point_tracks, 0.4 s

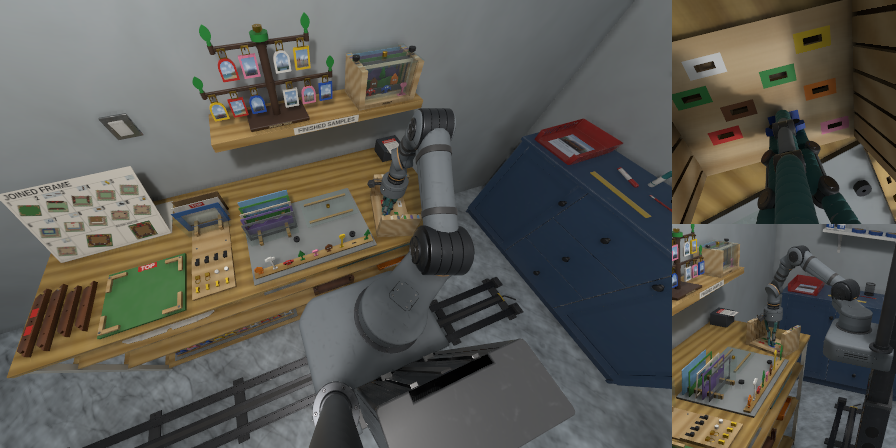R 224 -55 1015, -2 59 81, 54 69 -49, 12. Camera 863, 0 -54 -84
0: (390.3, 192.5, 0.918)
1: (382.3, 208.6, 1.023)
2: (386.8, 213.3, 1.007)

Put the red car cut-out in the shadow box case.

0: (390.0, 192.9, 0.919)
1: (381.1, 207.9, 1.028)
2: (387.7, 214.7, 1.005)
